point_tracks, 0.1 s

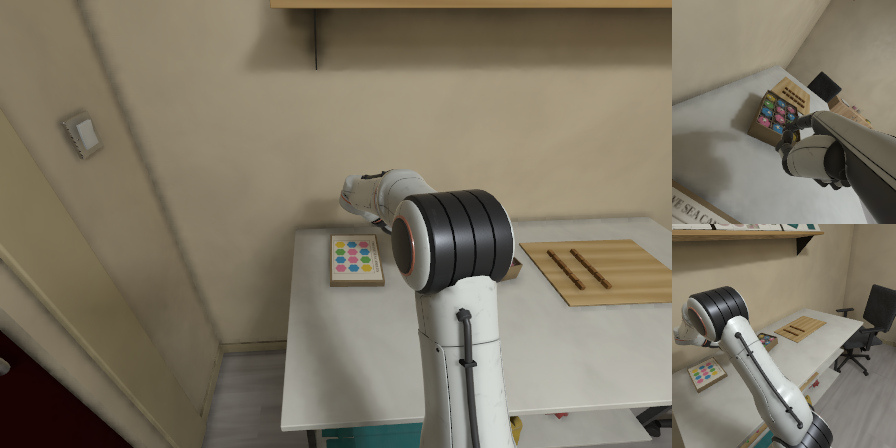R 221 100 883, 14 78 61, 99 -14 -4, 0, tips 47 111 135, 41 156 172, 8 57 91, -14 53 84, -31 53 77. Base. Camera 699, 0 -80 -60
0: (411.4, 225.3, 0.810)
1: (407.2, 257.7, 0.884)
2: (414.0, 256.8, 0.883)
3: (0.047, 0.111, 0.135)
4: (0.041, 0.156, 0.172)
5: (0.008, 0.057, 0.091)
6: (-0.014, 0.053, 0.084)
7: (-0.031, 0.053, 0.077)
base: (0.000, 0.000, 0.000)

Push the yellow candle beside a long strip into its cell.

0: (427.3, 232.5, 0.799)
1: (423.7, 264.9, 0.871)
2: (430.7, 263.8, 0.870)
4: (0.041, 0.156, 0.173)
